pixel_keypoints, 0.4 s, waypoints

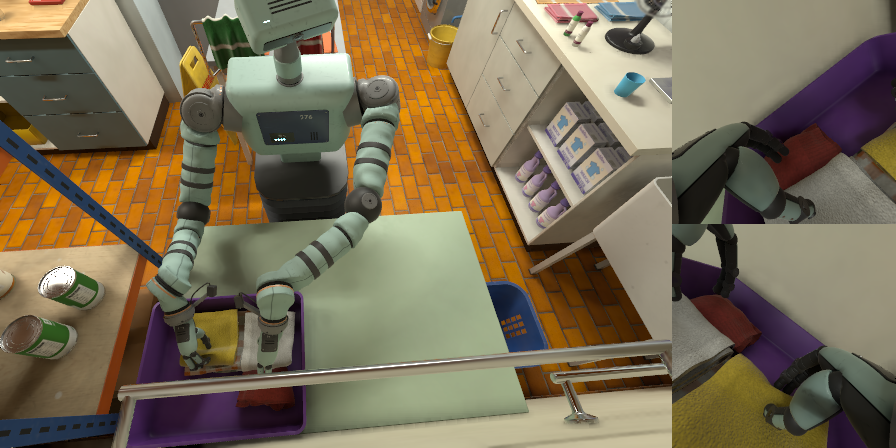R -323 321 764, 21 63 75, 7 75 -65, 20, tips 13 25 103, 18 55 104, 4 59 104. L -170 323 728, -21 58 79, -8 -82 57, 55, tips 12 -5 105, 18 -73 106, 3 -73 105. Base. Camera 1716, 1 -50 -86

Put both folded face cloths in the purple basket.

R344656511372682495370693511t502523491i499483495m500489498 L430681502429678499427723504t500500500i500502500m500501500 B500500500
